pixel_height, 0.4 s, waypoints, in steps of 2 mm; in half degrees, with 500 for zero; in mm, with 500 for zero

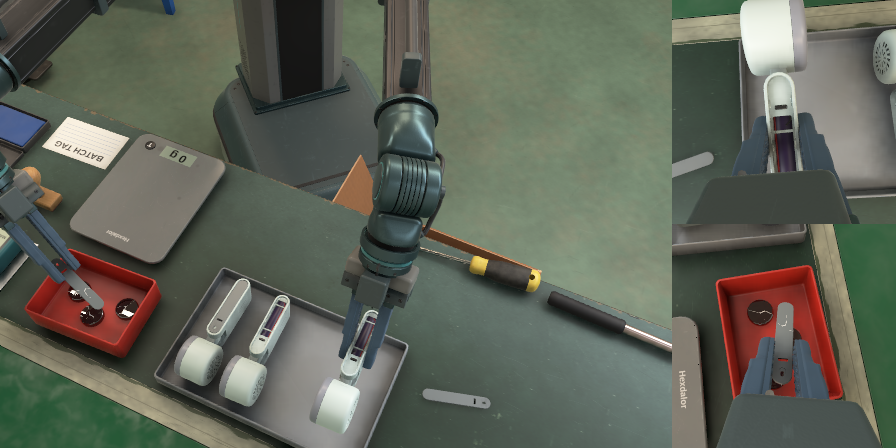R -356 792 461, 44 83 -34, -61 0 -79, 15. L 40 799 344, -20 86 -46, -92 0 40, 22. Camera 1644, 1 83 56, 100 -2 0

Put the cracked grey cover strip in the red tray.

R073285402500500500485 L356367399500500500478
